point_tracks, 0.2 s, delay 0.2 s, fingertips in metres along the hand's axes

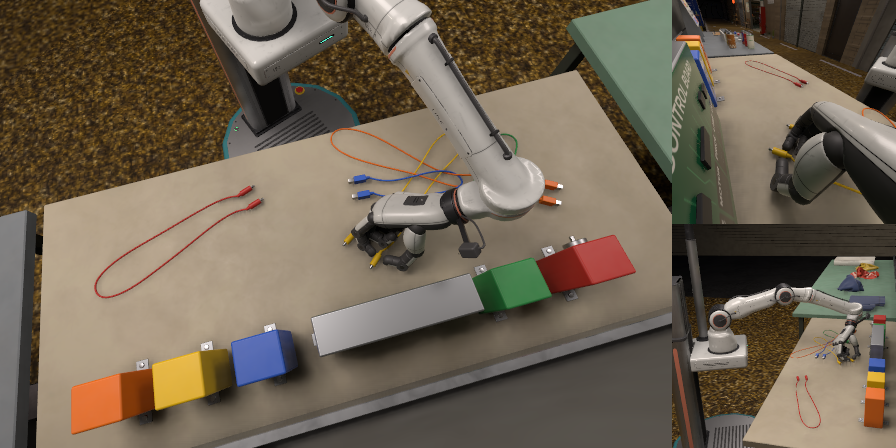R 90 74 703, -22 69 69, -86 -46 20, 5, tips 25 47 154, 25 85 156, 9 62 105, -14 57 93, -30 55 84. Base. Camera 1510, -4 -33 -94
0: (396.4, 218.1, 0.621)
1: (382.3, 260.4, 0.701)
2: (371.8, 254.7, 0.706)
3 thumb: (0.025, 0.047, 0.154)
4 index: (0.025, 0.085, 0.156)
5 middle: (0.009, 0.062, 0.105)
6 ring: (-0.014, 0.057, 0.093)
7 little: (-0.030, 0.055, 0.084)
base: (0.000, 0.000, 0.000)

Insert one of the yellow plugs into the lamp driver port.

0: (394.4, 215.8, 0.623)
1: (379.2, 257.4, 0.704)
2: (371.0, 252.8, 0.708)
3 thumb: (0.024, 0.050, 0.155)
4 index: (0.026, 0.079, 0.157)
6 ring: (-0.015, 0.057, 0.094)
7 little: (-0.029, 0.055, 0.085)
